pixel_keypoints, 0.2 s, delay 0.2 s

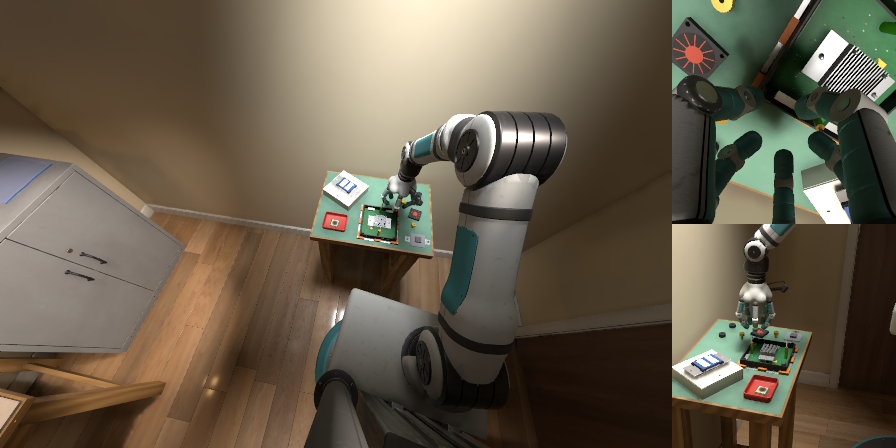R 242 -91 913, -3 50 86, -86 -45 24, 49, tips 0 -39 147, 27 -9 147, 18 24 147, -17 22 147, -26 -9 147. Camera 834, 0 -51 -86

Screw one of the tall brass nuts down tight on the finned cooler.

R570431514568462518555459507t500509499i492503498m495493498r505493498l507503498
